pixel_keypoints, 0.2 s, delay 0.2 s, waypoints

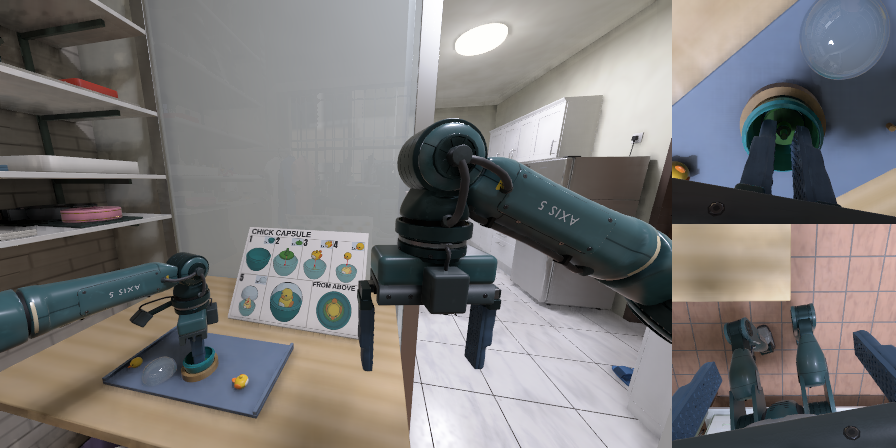R 95 145 249, 0 98 19, 100 0 2, 110. L -307 296 504, 0 98 19, -48 -17 86, 14. Base. Camera 1248, 0 -98 -19

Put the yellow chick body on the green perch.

R592538500 L357613493364677499363695487 B500500500
